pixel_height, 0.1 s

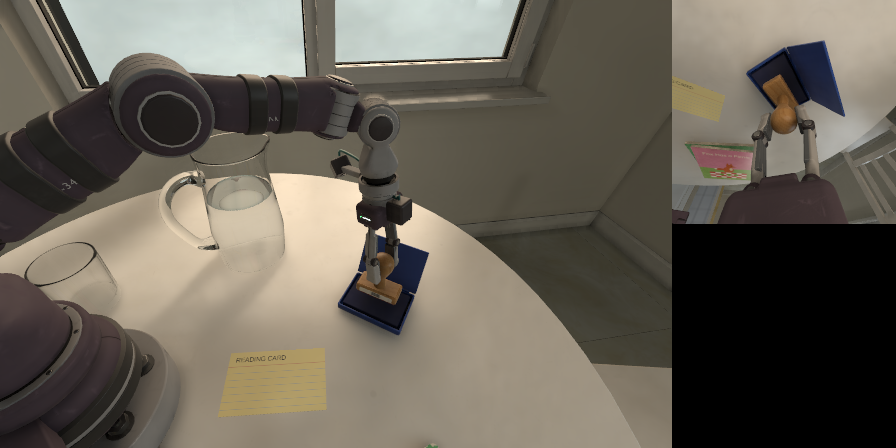R 64 303 271, 13 98 -12, 68 0 73, 29. Camera 395, 0 65 76, 100 0 0

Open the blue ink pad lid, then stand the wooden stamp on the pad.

R381266086500500500490
